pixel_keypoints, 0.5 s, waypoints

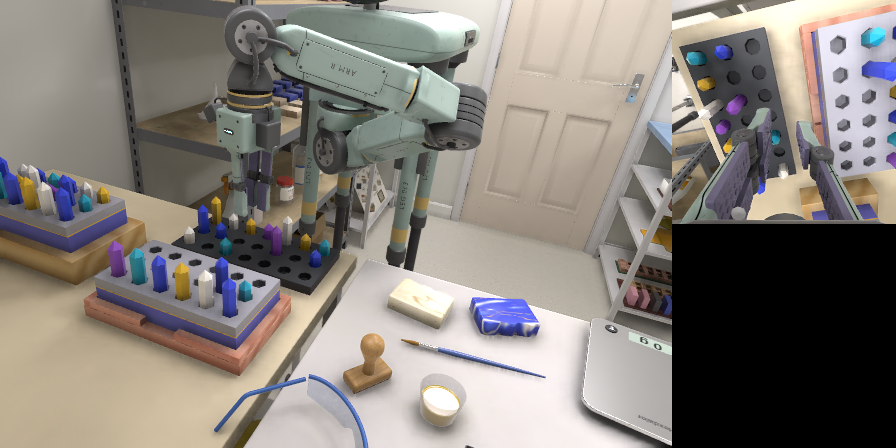R -137 -37 724, -9 88 46, -55 34 -76, 25. Base. Camera 1370, 9 -88 -47

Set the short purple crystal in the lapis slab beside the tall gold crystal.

R433380683442467665423475679 B500500500
